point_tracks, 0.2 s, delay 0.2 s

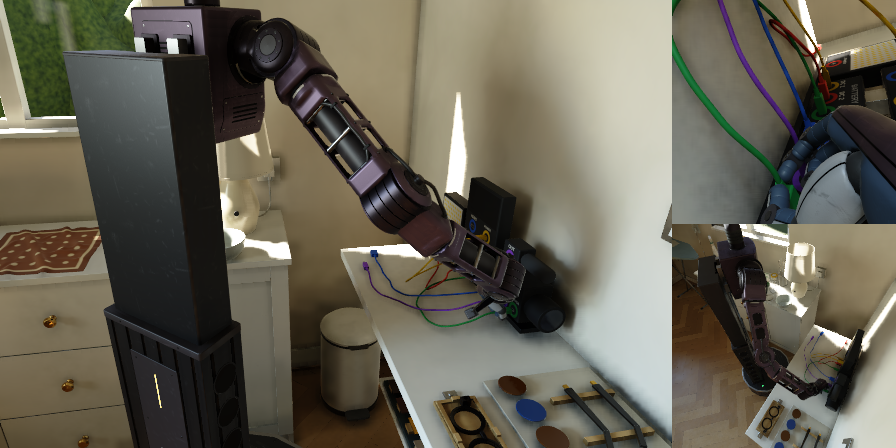R 347 192 980, 45 75 47, -19 -44 88, 0, tips 15 30 91, 16 46 92, 6 37 57, -8 35 51, -18 33 46. Base. Camera 592, 1 -92 -39
0: (480.0, 273.3, 0.923)
1: (499.3, 315.5, 0.972)
2: (494.6, 309.8, 0.989)
3: (0.015, 0.030, 0.091)
4: (0.016, 0.046, 0.092)
5: (0.006, 0.037, 0.057)
6: (-0.008, 0.035, 0.051)
7: (-0.018, 0.033, 0.046)
base: (0.000, 0.000, 0.000)

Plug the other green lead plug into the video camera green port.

0: (483.1, 272.6, 0.925)
1: (502.3, 314.8, 0.973)
2: (497.6, 309.1, 0.991)
3: (0.015, 0.035, 0.088)
4: (0.016, 0.042, 0.090)
